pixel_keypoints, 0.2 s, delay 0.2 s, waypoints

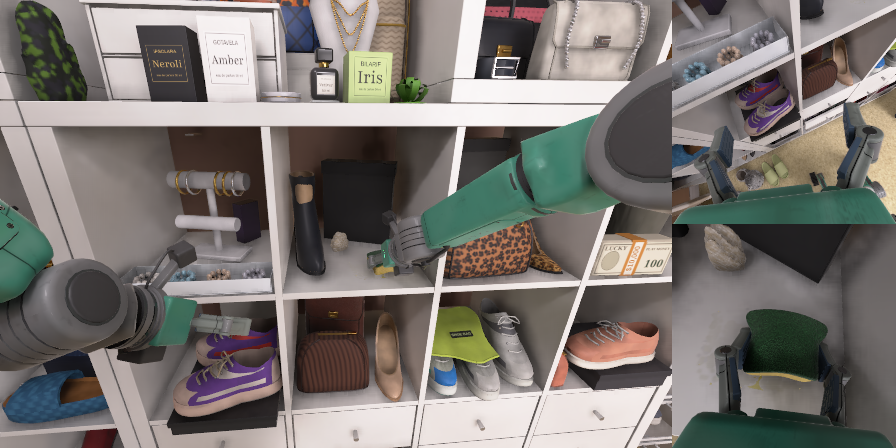R 128 96 703, -10 32 94, 99 -4 12, 71. L -200 149 434, 16 35 92, 98 7 -19, 116. Base. Head 2 20. Camera 581, 0 -94 -34

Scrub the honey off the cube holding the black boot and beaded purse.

R547537533518554526549551528 L313636508411650506334632505 B501500500 E499500
